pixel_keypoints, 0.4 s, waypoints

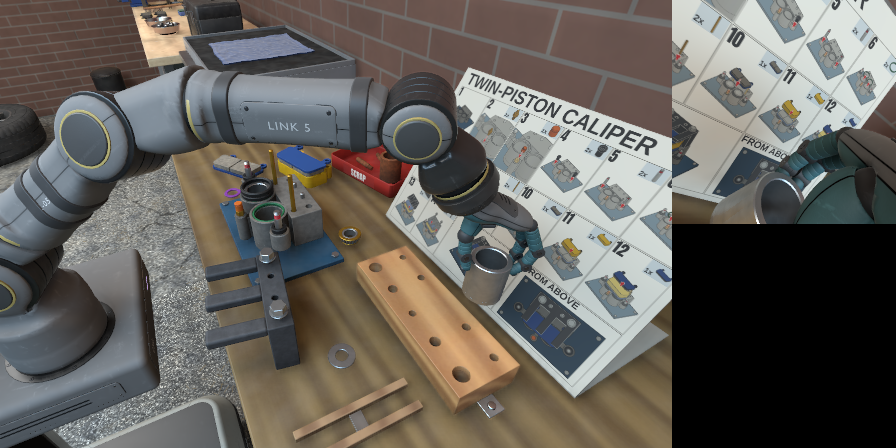R 186 47 456, 3 79 61, 100 0 -4, 41, tips 13 13 104, 20 66 105, 5 67 105. Base. Camera 457, -3 -79 -62

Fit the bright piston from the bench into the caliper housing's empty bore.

R677427498632555497671555499t503530491i498484497m500485496 B498554502
